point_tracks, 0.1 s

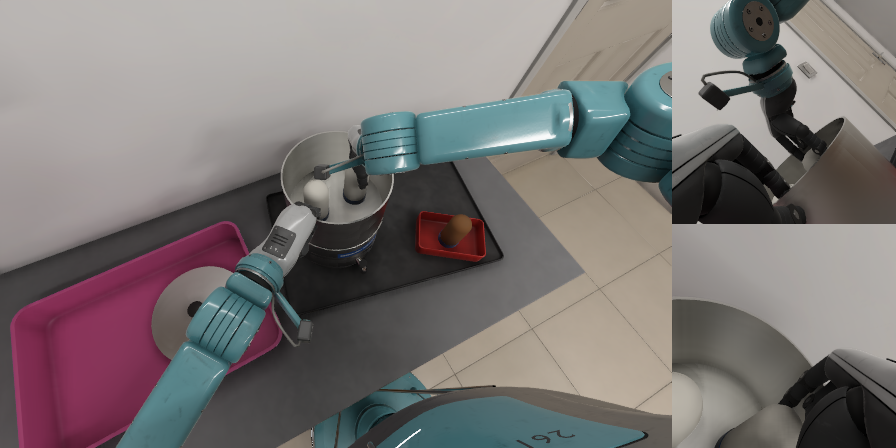R 41 -102 591, -3 45 89, -5 -89 45, 25, tips 7 19 123, 17 74 125, 6 45 62. L -39 -2 521, 21 -15 97, -32 92 21, 0, tips 15 -39 124, 16 -54 125, 7 -45 63. Base. Camera 707, 2 -44 -90
0: (362.4, 125.2, 0.483)
1: (356.8, 180.3, 0.580)
2: (354.9, 161.3, 0.601)
3: (0.007, 0.019, 0.123)
4: (0.017, 0.074, 0.125)
5: (0.006, 0.045, 0.062)
10: (286.8, 234.5, 0.405)
11: (310.7, 227.0, 0.523)
12: (314.2, 216.3, 0.519)
13: (0.015, -0.039, 0.124)
14: (0.016, -0.054, 0.125)
15: (0.007, -0.045, 0.063)
base: (0.000, 0.000, 0.000)

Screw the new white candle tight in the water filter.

0: (362.5, 125.5, 0.483)
1: (356.2, 176.8, 0.584)
2: (356.0, 164.1, 0.597)
3: (0.026, 0.044, 0.118)
4: (0.017, 0.053, 0.120)
5: (0.006, 0.045, 0.063)
10: (286.9, 235.3, 0.406)
11: (310.9, 227.2, 0.524)
12: (314.4, 216.4, 0.520)
13: (0.018, -0.054, 0.118)
14: (0.021, -0.035, 0.116)
